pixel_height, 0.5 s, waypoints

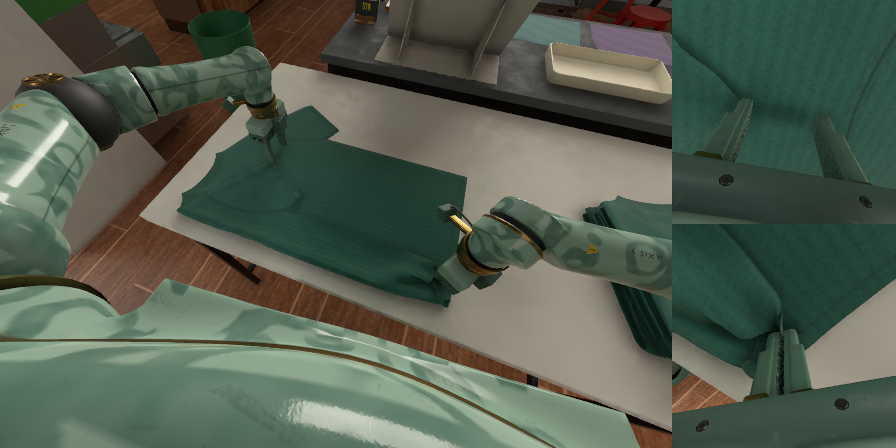R 227 464 122, 1 100 -1, 79 0 62, 3. L -169 467 488, 1 100 1, 36 -1 93, 58. Base. Head 15 62. Camera 490, 0 88 47, 100 0 0

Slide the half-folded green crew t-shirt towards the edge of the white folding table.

R449268038500484500503 L276145032500500500497 E499500
